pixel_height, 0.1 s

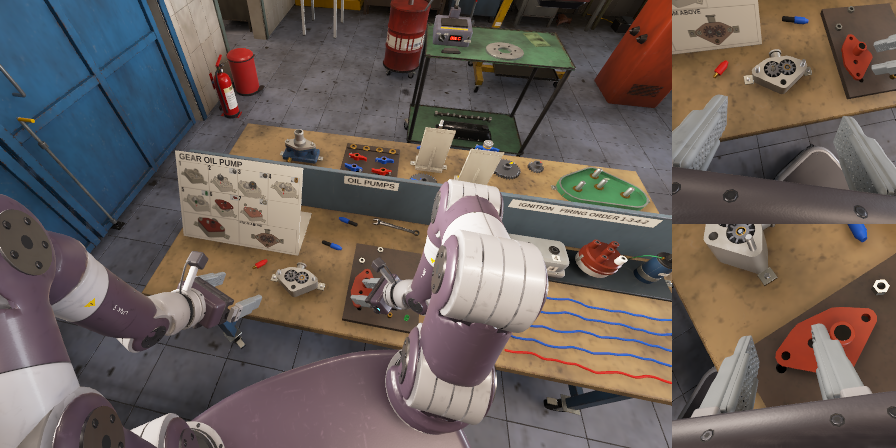R 74 801 376, -54 75 40, 59 -1 81, 48. L -215 621 294, 35 73 58, 85 1 -52, 94. Base. Camera 904, 0 79 61, 100 0 0

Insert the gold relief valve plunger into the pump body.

R379298102499506499500 L236289283500500500500 B500500500
